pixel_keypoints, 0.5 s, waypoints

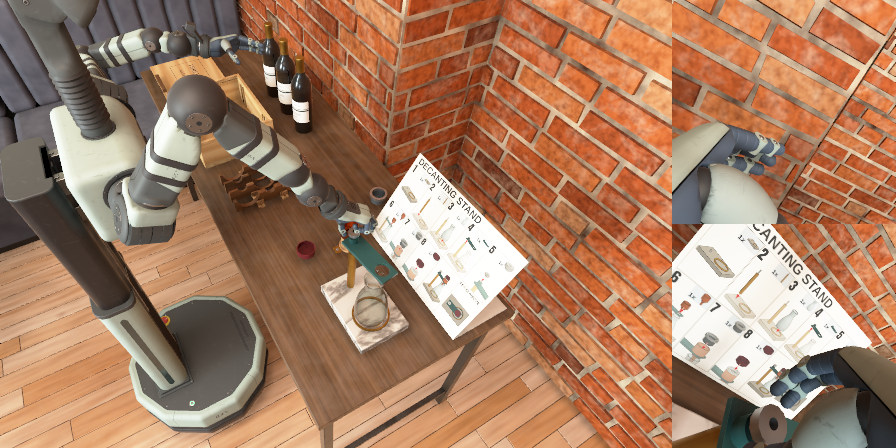R 46 16 1062, 1 64 77, 98 -16 11, 39, tips 13 13 105, 20 65 105, 6 65 105, -8 34 55. L -248 -488 1273, 81 55 -20, -57 65 -50, 81, tips 13 10 103, 18 -89 104, 3 -89 105, -11 -90 102. Base. Camera 1112, 1 -63 -78

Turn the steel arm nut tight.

R519459501514526484522495516t500500500i500500500m500500500r500500499 L382216500401258500424234500 B500500500
